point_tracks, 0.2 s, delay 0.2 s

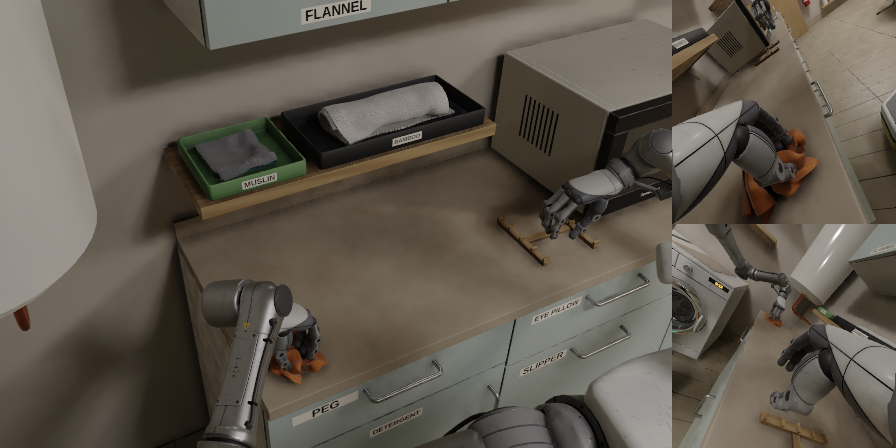R 474 17 1430, -35 80 48, -89 -13 -43, 42, tips 14 22 134, 25 80 136, 6 80 135, -12 80 132. L -72 248 1281, 3 78 62, -74 43 -51, 29, tips 15 -28 134, 25 -73 136, 6 -74 136, -11 -74 132. Base. Camera 996, -1 -80 -61
0: (593.7, 183.0, 1.371)
1: (574.4, 232.9, 1.443)
2: (551.8, 229.3, 1.416)
3: (0.014, 0.022, 0.134)
4: (0.025, 0.080, 0.136)
5: (0.006, 0.080, 0.135)
6: (-0.012, 0.080, 0.132)
10: (291.6, 311.1, 1.207)
11: (286.0, 363.7, 1.268)
12: (306.4, 349.6, 1.294)
13: (0.015, -0.028, 0.134)
14: (0.025, -0.073, 0.136)
15: (0.006, -0.074, 0.136)
16: (-0.011, -0.074, 0.132)
base: (0.000, 0.000, 0.000)

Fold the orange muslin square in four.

0: (593.8, 183.0, 1.372)
1: (574.4, 232.9, 1.443)
2: (551.9, 229.3, 1.416)
3: (0.014, 0.021, 0.134)
5: (0.006, 0.081, 0.135)
10: (291.9, 311.0, 1.207)
11: (288.8, 361.8, 1.272)
12: (304.0, 351.3, 1.291)
13: (0.016, -0.034, 0.134)
14: (0.025, -0.066, 0.136)
15: (0.006, -0.067, 0.136)
16: (-0.011, -0.067, 0.132)
